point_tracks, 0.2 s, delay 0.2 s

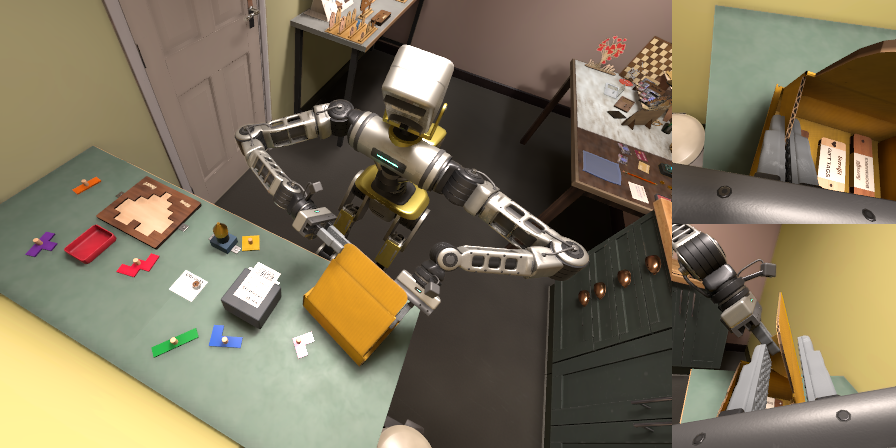R 15 54 747, 70 63 -34, -53 14 -84, 27. L 135 241 755, -61 79 11, -74 -61 27, 2. Base. Camera 875, 12 -58 -81
0: (308.1, 214.7, 0.788)
1: (345.9, 243.1, 0.767)
2: (335.9, 246.9, 0.727)
10: (420.8, 283.5, 0.742)
11: (386.3, 317.6, 0.758)
12: (393.3, 323.8, 0.752)
base: (0.000, 0.000, 0.000)

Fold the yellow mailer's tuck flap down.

0: (311.0, 216.9, 0.785)
1: (346.2, 246.7, 0.752)
2: (342.0, 248.4, 0.736)
10: (421.1, 283.9, 0.742)
11: (386.8, 318.2, 0.757)
12: (393.3, 323.9, 0.752)
